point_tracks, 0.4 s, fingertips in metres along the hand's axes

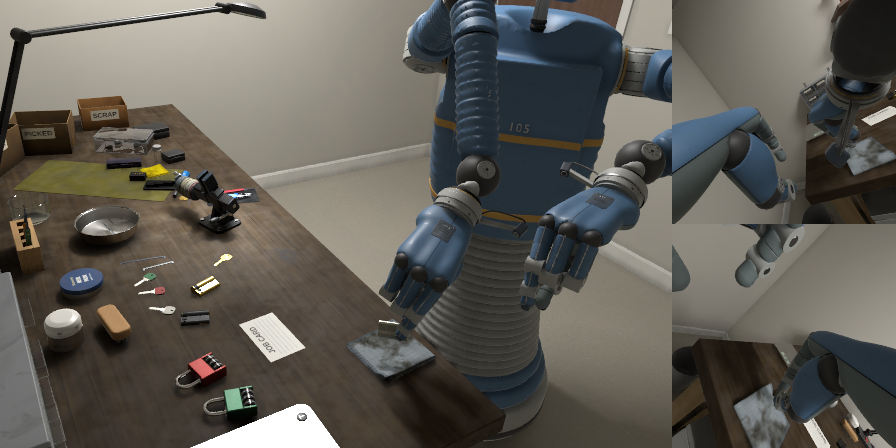R 125 185 1075, -40 85 35, -37 19 -91, 0, tips 30 60 196, 31 88 199, 11 73 101, -19 69 89. L 342 122 1003, -36 92 15, 59 10 80, 25, tips 27 -39 198, 27 -111 200, 11 -70 120, -18 -65 107. Camera 763, 6 -87 -49
0: (434.1, 270.5, 1.033)
1: (405.0, 322.6, 1.084)
2: (402.1, 326.4, 1.066)
3 thumb: (0.030, 0.060, 0.196)
4 index: (0.031, 0.088, 0.199)
5 middle: (0.011, 0.073, 0.101)
6 ring: (-0.019, 0.069, 0.089)
10: (566.1, 230.0, 0.985)
11: (541.0, 295.1, 1.021)
12: (532.4, 295.1, 0.985)
13 thumb: (0.027, -0.039, 0.198)
14 index: (0.027, -0.111, 0.200)
15 middle: (0.011, -0.070, 0.120)
16 ring: (-0.018, -0.065, 0.107)

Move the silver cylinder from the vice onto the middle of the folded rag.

0: (432.3, 270.7, 1.033)
1: (403.5, 322.9, 1.083)
2: (400.5, 326.7, 1.065)
3 thumb: (0.032, 0.085, 0.187)
4 index: (0.035, 0.062, 0.188)
10: (566.0, 230.2, 0.985)
11: (541.1, 295.4, 1.021)
12: (532.4, 295.4, 0.984)
14 index: (0.027, -0.111, 0.199)
16 ring: (-0.018, -0.064, 0.106)
